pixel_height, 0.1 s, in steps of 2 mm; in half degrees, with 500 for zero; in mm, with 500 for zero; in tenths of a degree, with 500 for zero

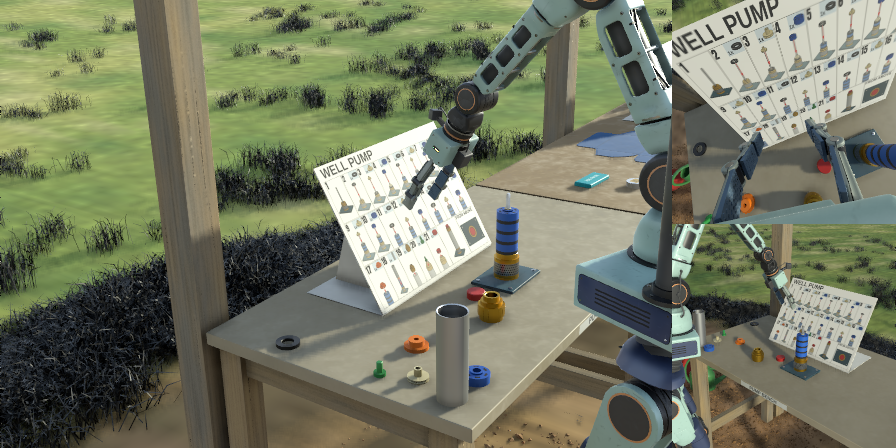R 168 606 1780, -35 86 37, 73 0 69, 74. Base. Camera 1656, -2 35 94, 100 4 0

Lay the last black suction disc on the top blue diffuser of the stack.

R403202522498497498500 B500500500
